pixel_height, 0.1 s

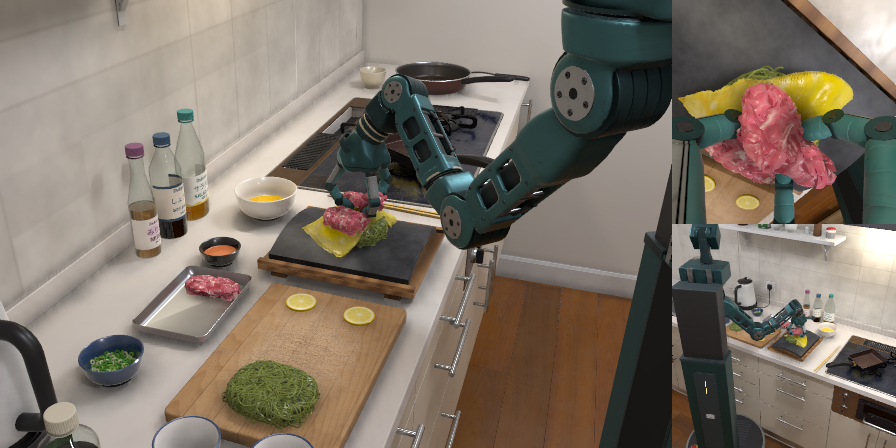R 53 586 1210, 1 100 0, 97 -1 -25, 32, tips 0 -24 136, 21 12 137, -21 12 136. Base. Camera 681, 0 45 89, 100 0 0

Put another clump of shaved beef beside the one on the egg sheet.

R362208099500500500522t500488511i512507511m487507511 B500500500
